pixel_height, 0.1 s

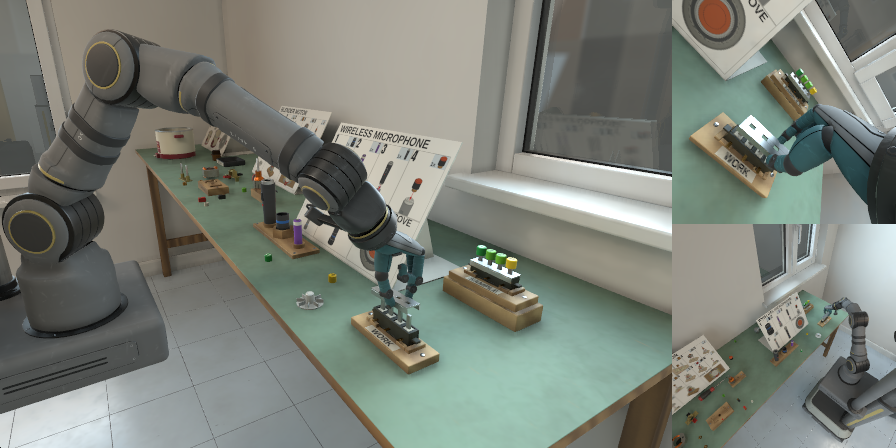R 91 297 537, 5 100 -5, 87 -2 49, 11, tips 13 21 104, 13 52 106, 6 38 53. Base. Camera 379, 0 33 94, 100 1 0

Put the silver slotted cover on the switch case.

R400300074500500500489t501517496i503485495m500500500 B500500500
